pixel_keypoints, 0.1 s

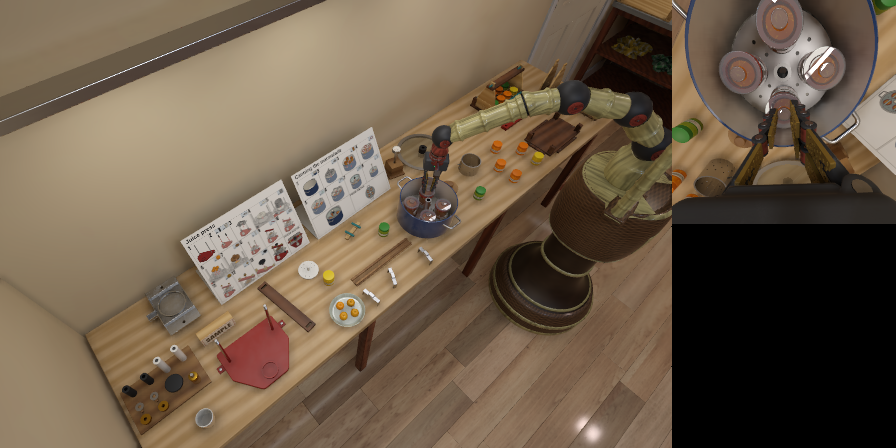R 385 -155 1721, -1 58 82, -100 -8 5, 19. Base. Camera 1435, 0 -57 -82

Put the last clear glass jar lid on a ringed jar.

R597414503592445503588444502 B500500500
